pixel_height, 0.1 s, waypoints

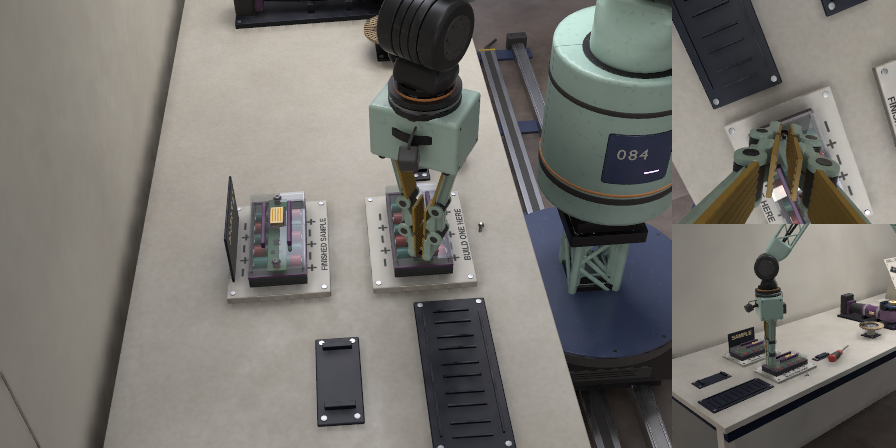R 70 862 895, 0 100 0, -89 0 46, 8. Camera 933, -4 68 73, 100 6 0

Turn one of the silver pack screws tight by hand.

R422239072500498499492
